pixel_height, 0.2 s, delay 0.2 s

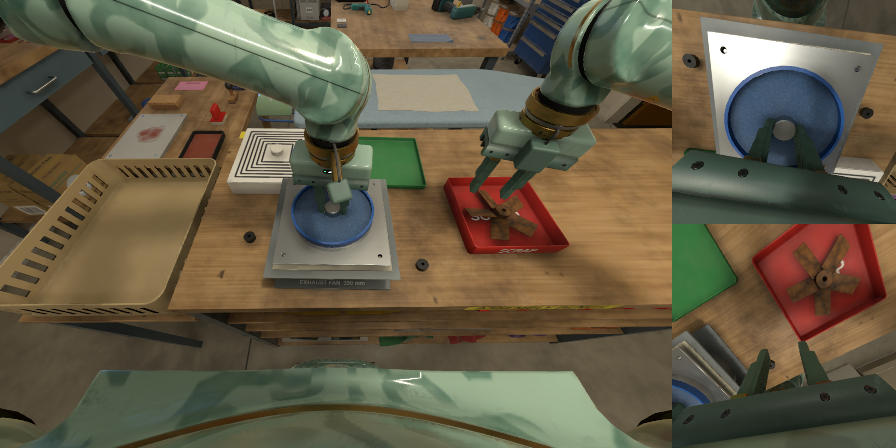R 270 291 267, 0 100 0, 96 0 -29, 40. L -6 323 251, 0 100 0, -99 0 12, 29. Base. Camera 446, 0 84 55, 100 0 0

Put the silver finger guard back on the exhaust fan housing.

R490186155 L332208114500500500490 B500500500
